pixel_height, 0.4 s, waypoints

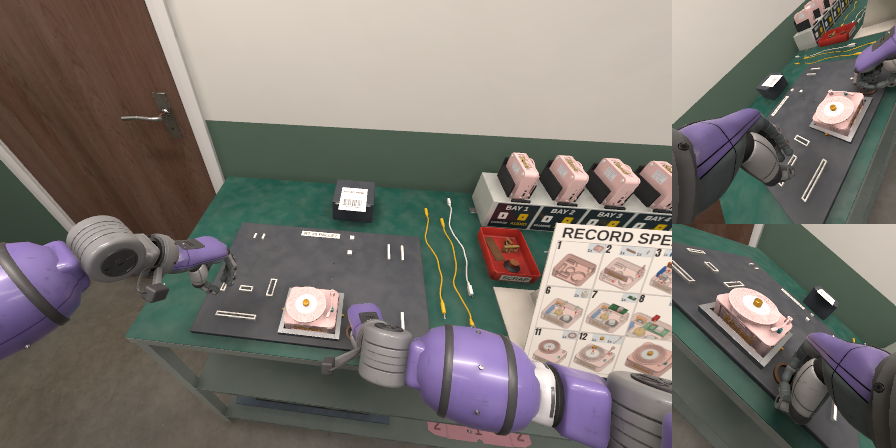R 46 610 266, 1 100 0, -8 0 100, 0, tips 17 37 106, 19 52 108, 6 44 73, -10 40 65. L -227 489 326, 0 100 -1, -58 0 -81, 12, tips 15 -33 124, 24 -61 125, 7 -60 126, -10 -40 66. Base. Head 5 45. Camera 622, 0 70 71, 100 0 0

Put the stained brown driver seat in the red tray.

R358331052t501505499i501495497m500500495r500500496 L219283133500500500501i500500500m500500500r500499499 B500500500
